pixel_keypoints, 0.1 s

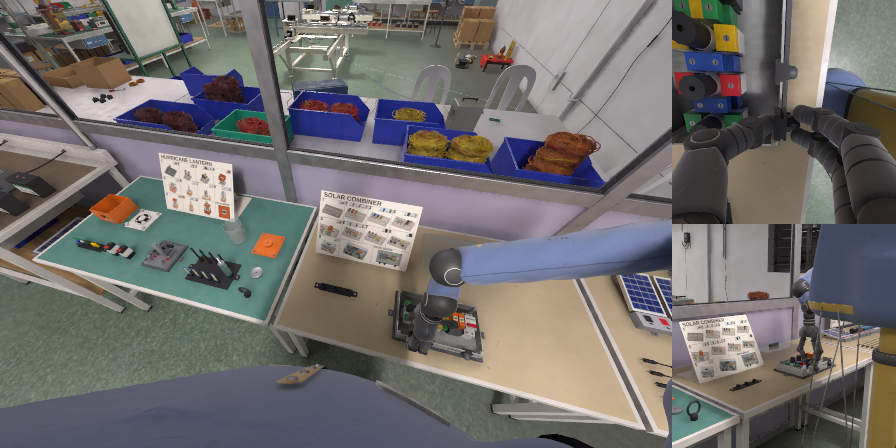R 265 375 756, 1 68 73, -26 71 -66, 18, tips 0 -21 175, 15 20 177, -15 19 177. Base. Camera 906, 0 -64 -77

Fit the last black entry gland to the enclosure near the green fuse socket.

R587646507577659499577670513t500509497i500493498m500493497 B500500500
